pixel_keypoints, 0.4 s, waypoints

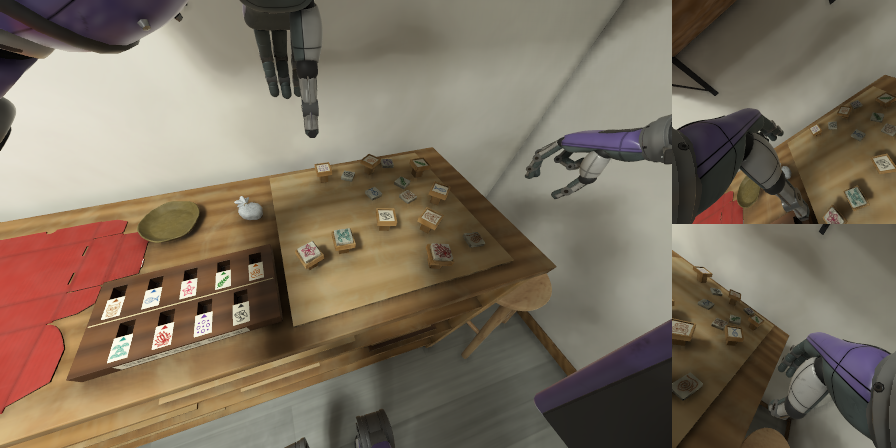R 430 -86 457, -4 57 82, -31 -79 53, 44, tips 15 17 124, 24 76 126, 6 76 126, -10 40 66. L -44 -152 284, 0 64 77, 28 74 -62, 96, tips 15 12 123, 21 -106 124, 4 -106 125, -13 -107 122. Base. Head -16 50. Camera 1229, 0 -64 -77

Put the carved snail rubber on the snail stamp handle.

R678440582654525541636487560t500499500i500501500m500501500r500500500 L448120500
